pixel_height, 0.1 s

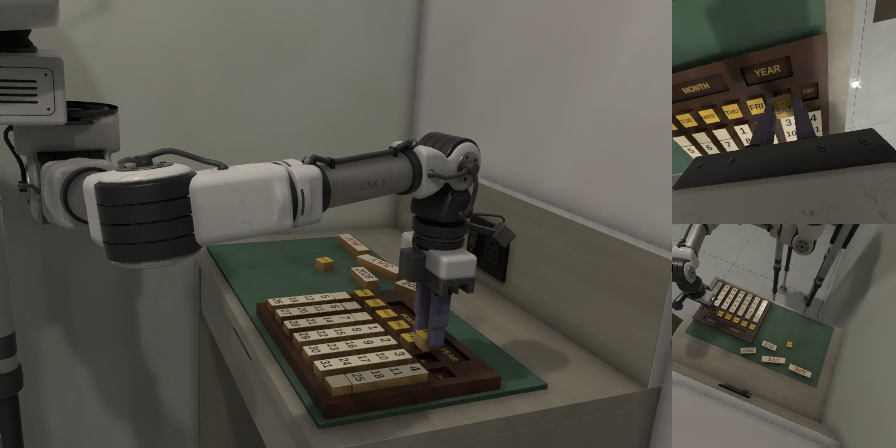R 140 370 799, 0 100 0, 37 0 -93, 24. Camera 437, 1 28 96, 100 -5 0

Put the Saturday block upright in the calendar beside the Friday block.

R427331065500500500491
